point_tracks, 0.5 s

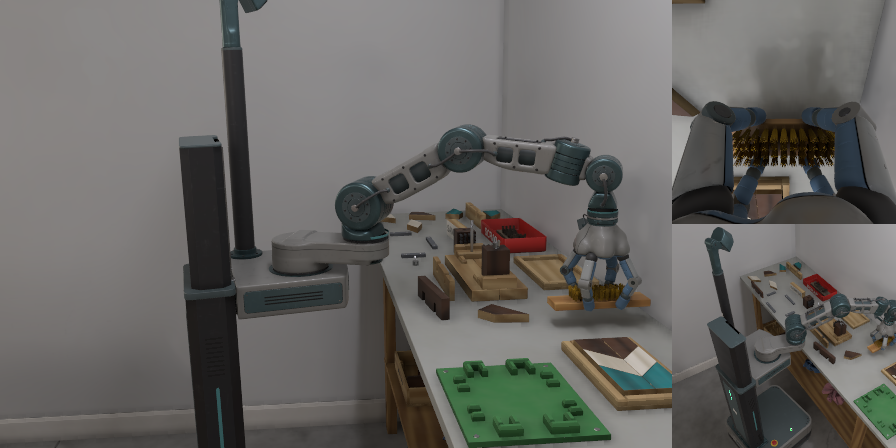R 549 153 1436, 4 97 22, 74 12 -66, 71, tips 0 -45 157, 45 0 157, 0 45 157, -45 0 157. Base. Camera 1407, -3 -97 -22
0: (600.2, 240.5, 1.409)
1: (576.4, 292.0, 1.466)
2: (619.5, 300.4, 1.406)
3: (0.000, -0.045, 0.157)
4: (0.045, 0.000, 0.157)
5: (0.000, 0.045, 0.157)
6: (-0.045, 0.000, 0.157)
base: (0.000, 0.000, 0.000)

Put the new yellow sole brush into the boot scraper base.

0: (599.6, 229.1, 1.406)
1: (579.5, 282.0, 1.458)
2: (615.8, 288.3, 1.407)
3: (0.000, -0.035, 0.154)
4: (0.027, 0.000, 0.152)
5: (0.000, 0.028, 0.153)
6: (-0.028, 0.000, 0.152)
